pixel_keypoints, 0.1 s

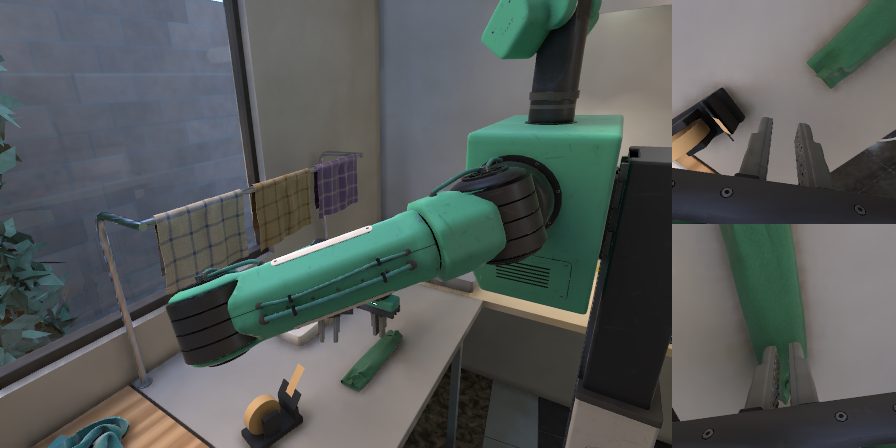R 124 308 1072, 6 94 34, -82 -15 55, 10. L -17 266 889, 0 95 32, 100 0 0, 21. Base. Camera 730, -5 -94 -34

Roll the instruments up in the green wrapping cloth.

R540609495546667493534660497 L490597493497665494479666488 B500500500
